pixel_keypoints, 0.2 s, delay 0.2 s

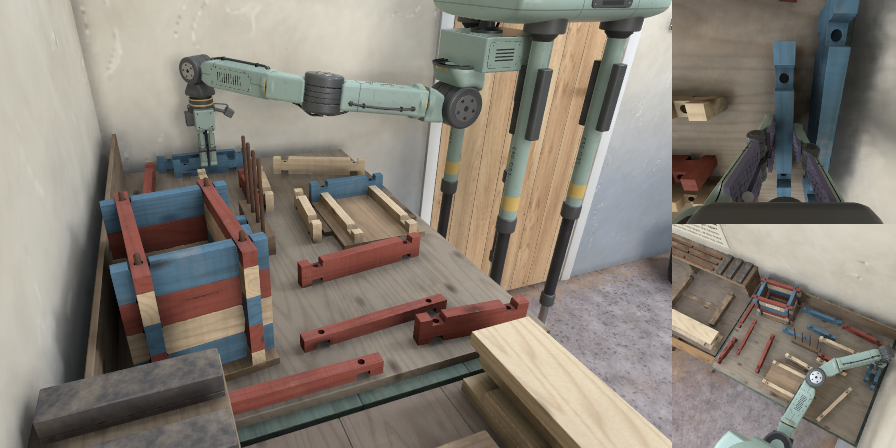R -367 -189 1358, -2 88 47, -36 -44 82, 19. Base. Camera 1340, 1 -88 -47

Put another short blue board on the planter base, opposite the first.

R368321484374388488372383482 B500500500
